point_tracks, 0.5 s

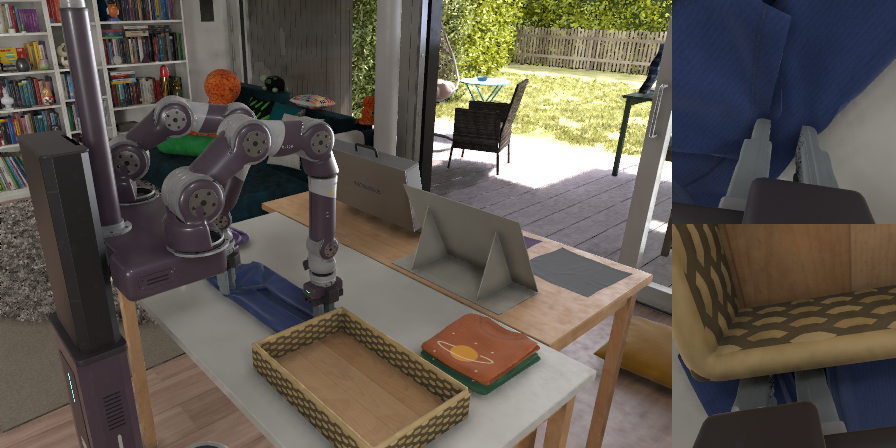R -32 258 1444, 1 92 38, -77 25 -58, 20. L -319 187 1613, 3 92 39, -38 37 -85, 22. Base. Camera 1602, 0 -93 -38
0: (322.1, 280.5, 1.398)
1: (328.8, 318.1, 1.455)
2: (316.8, 323.5, 1.432)
10: (222.1, 249.6, 1.567)
11: (222.6, 289.8, 1.595)
12: (230.5, 283.1, 1.631)
base: (0.000, 0.000, 0.000)

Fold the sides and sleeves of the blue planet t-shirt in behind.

0: (321.9, 278.2, 1.395)
1: (328.7, 315.8, 1.453)
2: (316.7, 321.2, 1.430)
10: (222.2, 246.7, 1.563)
11: (222.6, 287.1, 1.591)
12: (230.5, 280.4, 1.627)
